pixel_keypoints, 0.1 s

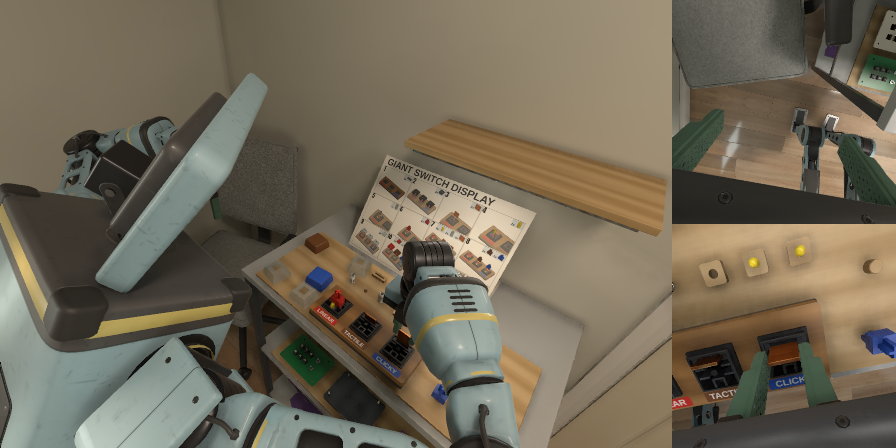R 147 229 658, -4 80 60, 74 43 -52, 29. L -386 -52 929, -5 80 60, 74 43 -52, 110. Base. Camera 658, 5 -80 -60

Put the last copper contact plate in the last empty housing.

R579605502559652499577670504 L361418500 B500500500
